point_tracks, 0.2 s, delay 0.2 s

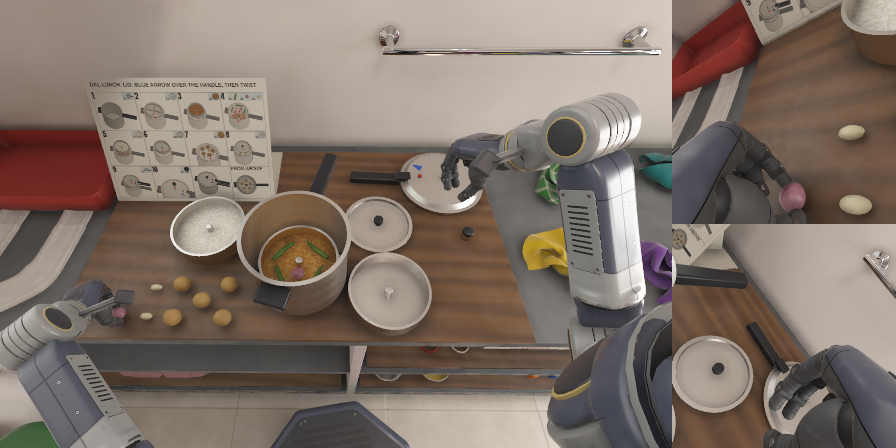R 217 -63 583, 0 58 81, -40 -75 53, 15, tips 15 31 125, 24 62 125, 6 62 126, -10 41 66, -21 39 60. L -457 184 679, -1 57 82, 49 72 -49, 11, tips 15 -28 124, 15 -64 126, 6 -43 72, -10 -40 63, -21 -39 57. Base. Head -9 54. Camera 693, 0 -58 -82
0: (481.2, 133.6, 0.485)
1: (462.8, 194.5, 0.574)
2: (451.0, 180.8, 0.593)
3: (0.015, 0.031, 0.125)
4: (0.024, 0.062, 0.125)
5: (0.006, 0.062, 0.126)
6: (-0.010, 0.041, 0.066)
7: (-0.021, 0.039, 0.060)
10: (78.2, 288.4, 0.580)
11: (116.2, 318.0, 0.671)
12: (113.8, 305.4, 0.686)
13: (0.015, -0.028, 0.124)
14: (0.015, -0.064, 0.126)
15: (0.006, -0.043, 0.072)
16: (-0.010, -0.040, 0.063)
17: (-0.021, -0.039, 0.057)
base: (0.000, 0.000, 0.000)
head: (-0.148, 0.951)

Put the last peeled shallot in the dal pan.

0: (481.2, 133.6, 0.485)
1: (462.9, 194.5, 0.574)
2: (451.1, 180.9, 0.592)
5: (0.006, 0.061, 0.126)
6: (-0.010, 0.041, 0.065)
7: (-0.022, 0.039, 0.059)
10: (57.7, 275.0, 0.537)
11: (100.8, 306.2, 0.631)
12: (99.4, 297.6, 0.640)
13: (0.016, -0.037, 0.122)
14: (0.016, -0.057, 0.123)
15: (0.007, -0.043, 0.067)
16: (-0.010, -0.040, 0.059)
17: (-0.020, -0.040, 0.054)
head: (-0.146, 0.951)
